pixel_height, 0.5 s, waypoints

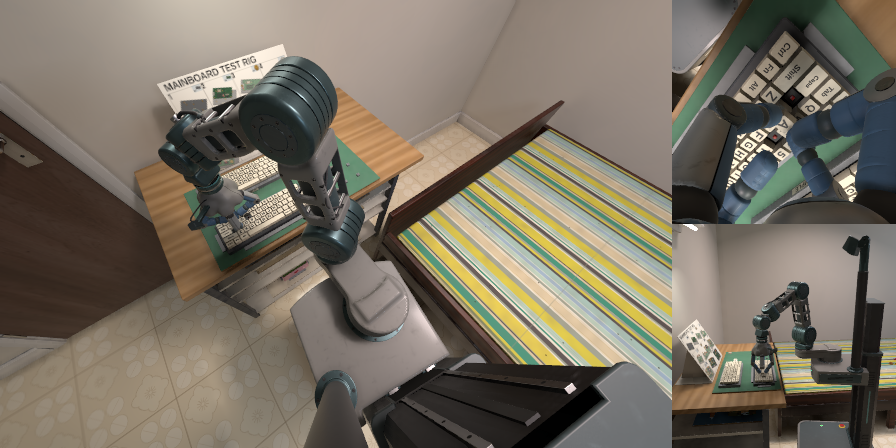R -291 588 351, 0 100 0, -53 0 85, 13, tips 0 -16 158, 21 0 125, 0 17 158, -21 0 125. Base. Head -26 60. Camera 656, 0 87 50, 100 0 0

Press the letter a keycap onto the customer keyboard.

R231225059500494500499t500500500i500500500m500500500r500500500
